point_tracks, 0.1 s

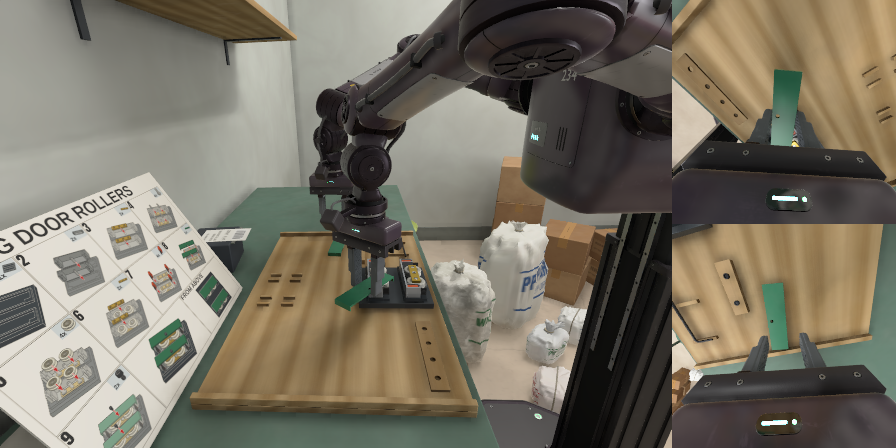R -5 -13 914, 4 93 37, -98 -3 18, 44. L 53 103 601, 4 93 36, -73 -22 65, 34. Base. Camera 1221, -4 -93 -36
0: (331.1, 173.4, 0.870)
1: (345.1, 218.2, 0.908)
2: (321.4, 217.6, 0.920)
10: (364.6, 217.2, 0.558)
11: (353.4, 276.9, 0.619)
12: (377.5, 287.0, 0.584)
base: (0.000, 0.000, 0.000)

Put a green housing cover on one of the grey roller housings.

0: (331.4, 173.3, 0.870)
1: (345.3, 218.1, 0.908)
2: (321.6, 217.5, 0.920)
10: (364.5, 208.5, 0.600)
11: (359.8, 268.6, 0.647)
12: (369.9, 270.6, 0.639)
